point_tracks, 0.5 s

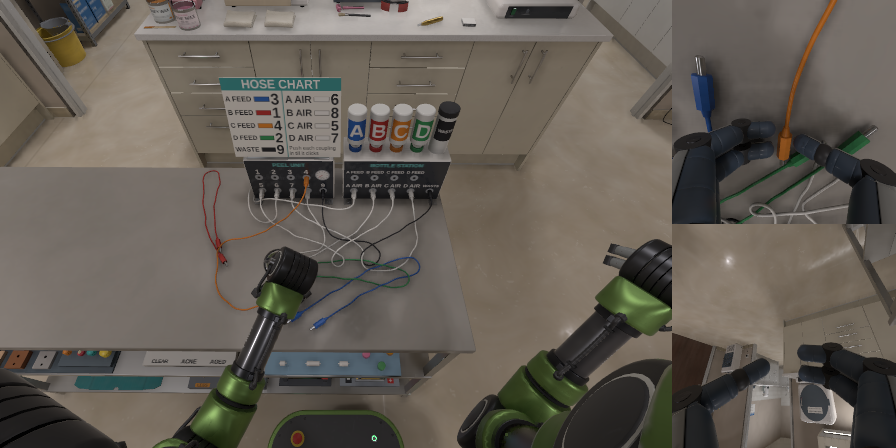R 583 71 631, 32 -8 95, -91 -30 28, 26, tips 0 -22 129, 12 21 131, -12 21 130. L -111 161 824, 7 52 85, -66 -61 43, 17, tips 0 18 129, 12 -16 130, -12 -16 130. Base. Head 0 54. Camera 1616, 0 -58 -81
0: (676.2, 273.8, 0.518)
1: (648.4, 263.6, 0.625)
2: (620.5, 255.8, 0.638)
3: (0.000, -0.022, 0.129)
4: (0.012, 0.021, 0.131)
5: (-0.012, 0.021, 0.130)
10: (281.4, 267.1, 0.722)
11: (287.2, 281.2, 0.832)
12: (296.0, 291.4, 0.816)
13: (0.000, 0.018, 0.129)
14: (0.012, -0.016, 0.130)
15: (-0.012, -0.016, 0.130)
base: (0.000, 0.000, 0.000)
head: (-0.002, 0.950)

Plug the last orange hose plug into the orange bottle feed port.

0: (676.0, 273.7, 0.518)
1: (648.3, 263.6, 0.625)
2: (620.4, 255.7, 0.638)
10: (281.4, 267.9, 0.725)
11: (288.5, 283.3, 0.833)
12: (294.6, 290.5, 0.821)
13: (0.000, 0.015, 0.129)
14: (0.012, -0.008, 0.130)
15: (-0.012, -0.014, 0.131)
head: (0.001, 0.950)
